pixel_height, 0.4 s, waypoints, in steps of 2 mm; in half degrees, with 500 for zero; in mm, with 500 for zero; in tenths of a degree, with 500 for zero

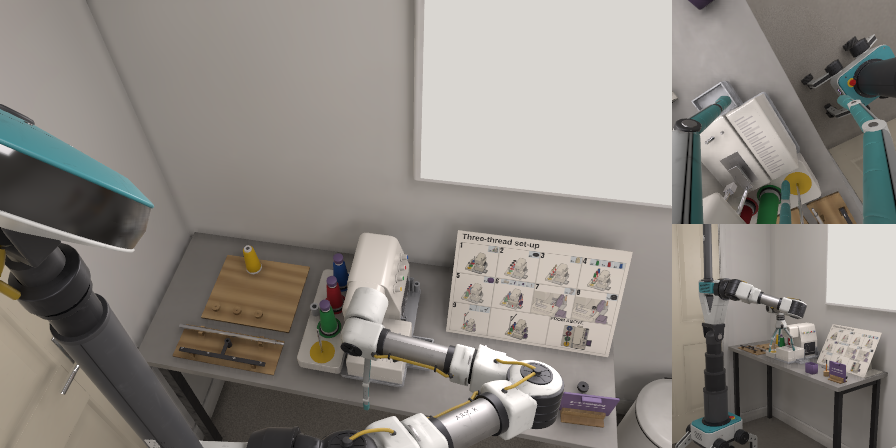R -32 1416 695, 1 100 1, -96 1 -29, 175, tips 0 -95 199, 84 48 200, -84 52 198. Base. Camera 2281, -7 77 64, 100 9 0

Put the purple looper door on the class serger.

R373368435500500500500t500499500i499499500m500497502 B500500500
